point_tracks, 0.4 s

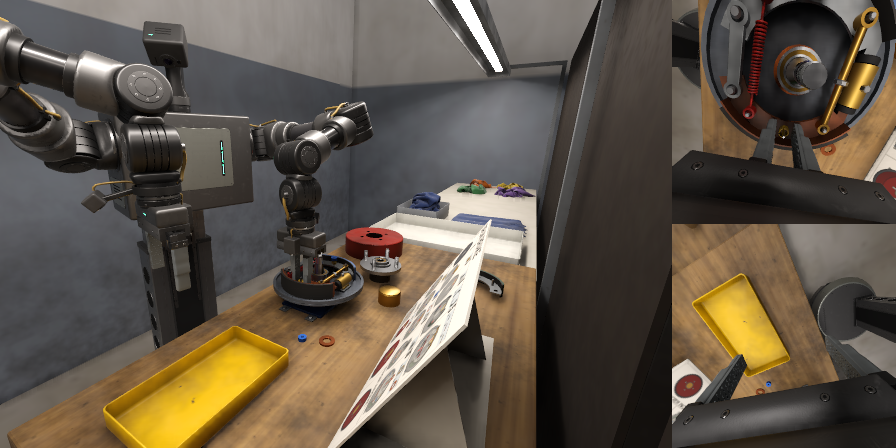R -290 82 551, -1 96 27, -72 -20 67, 110. L -83 132 767, -2 96 27, 85 15 -50, 22. Base. Camera 425, 2 -96 -27
0: (158.8, 202.5, 0.518)
1: (183.1, 282.3, 0.508)
2: (155.7, 259.7, 0.595)
10: (300.0, 230.1, 0.734)
11: (307.7, 279.7, 0.756)
12: (293.9, 275.6, 0.777)
base: (0.000, 0.000, 0.000)

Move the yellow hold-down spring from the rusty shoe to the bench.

0: (159.0, 202.5, 0.518)
1: (183.2, 282.3, 0.508)
2: (155.8, 259.7, 0.595)
10: (300.0, 230.2, 0.735)
11: (304.0, 278.7, 0.762)
12: (297.4, 276.7, 0.772)
